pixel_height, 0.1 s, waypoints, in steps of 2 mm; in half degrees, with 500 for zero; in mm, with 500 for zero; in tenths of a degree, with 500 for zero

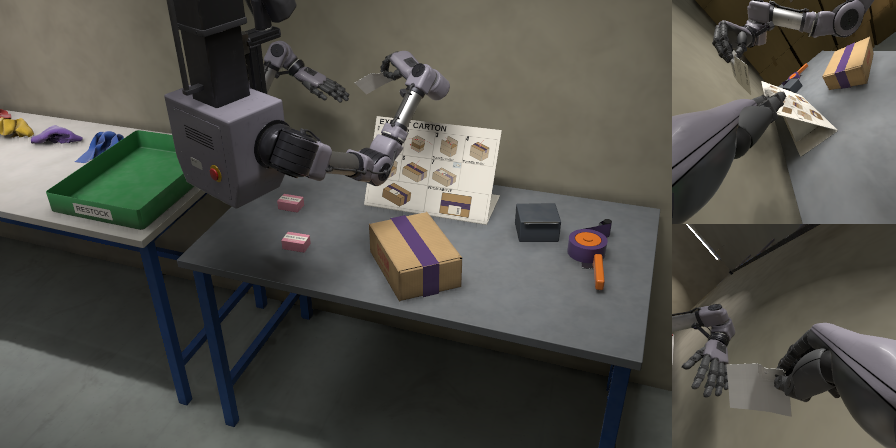R 104 828 2195, -47 53 71, -30 -85 44, 0, tips 15 42 123, 21 53 125, 5 52 125, -12 43 56, -28 40 51. L -122 973 2290, 16 98 -8, -89 18 43, 30, tips 56 -104 75, 30 -143 97, 5 -153 102, -20 -145 97, -44 -122 85. Base. Camera 2043, -4 54 84, 100 7 0

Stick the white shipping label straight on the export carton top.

R385071607t500508497i500496499m500496498r500500500l500500500 L318106535500500500499t500500500i500500500r500500500l500500500 B493502482
